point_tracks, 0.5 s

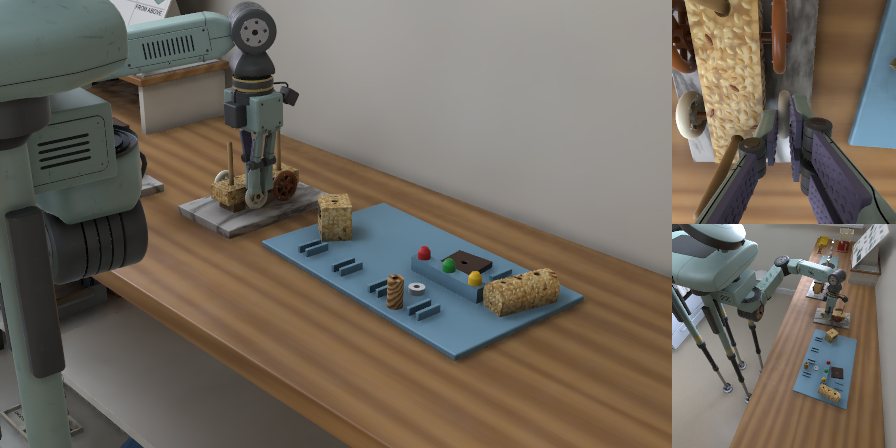R -128 -70 1531, 0 91 40, 69 30 -66, 9. Base. Camera 632, 1 -91 -41
0: (252.7, 107.1, 1.482)
1: (249.4, 176.8, 1.541)
2: (260.8, 181.6, 1.521)
base: (0.000, 0.000, 0.000)

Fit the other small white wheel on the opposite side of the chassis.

0: (252.7, 106.8, 1.482)
1: (248.8, 176.3, 1.541)
2: (261.4, 181.6, 1.520)
